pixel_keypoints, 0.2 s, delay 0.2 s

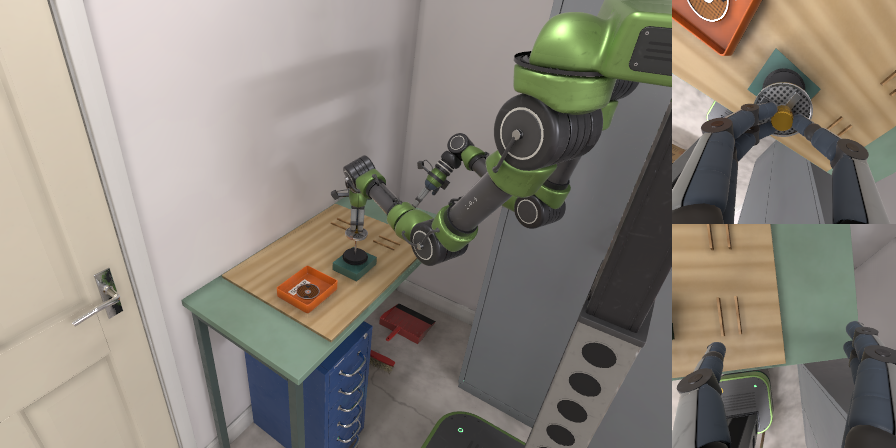R 310 -88 1596, -27 58 76, 62 -50 60, 126, tips 0 -75 145, 12 74 147, -12 74 146. L 67 6 1430, -2 85 52, 6 -52 85, 16, tips 0 17 145, 12 -16 146, -12 -16 146. Base. Camera 1795, 2 -85 -53

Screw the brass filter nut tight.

R599429500t500500500i500500500m500500500 L522452499523500492518503507t500488495i500510496m500511496 B500500500
